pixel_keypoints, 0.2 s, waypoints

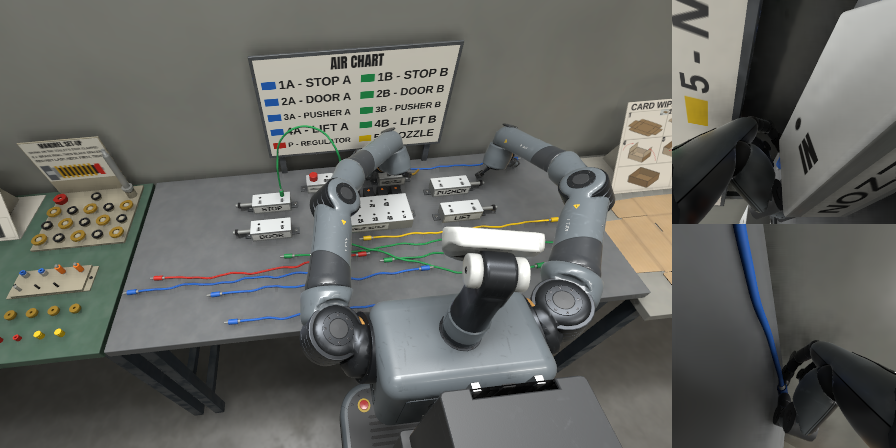R 637 -233 1266, 78 30 54, -1 -87 49, 1, tips 18 34 108, 25 57 109, 6 45 63, -14 43 56. L 62 -172 1241, -56 51 65, 23 85 -47, 21, tips 16 -22 107, 27 -75 109, 6 -44 75, -13 -40 66. Base. Camera 854, -3 -64 -77

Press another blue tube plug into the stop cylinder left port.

R658381502677403504676401500t504522487i498479483m500500500r500500500 L538393502517431504515420500t501497500i500500500m500500500r500500499 B500500500
